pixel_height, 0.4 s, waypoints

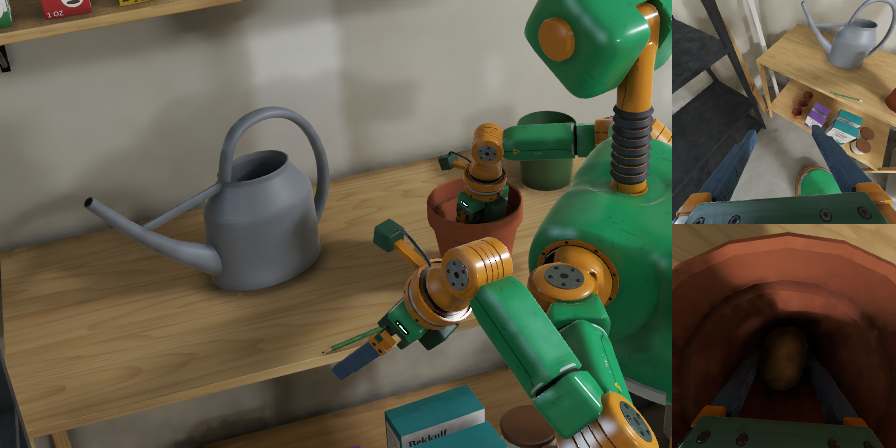R 152 1065 1582, -8 99 12, 80 -1 60, 64. L -32 782 991, -51 73 45, 61 -6 79, 80. Camera 1110, -5 53 85, 100 9 0

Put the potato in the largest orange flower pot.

R476253042500500500510 L366344328500500500500
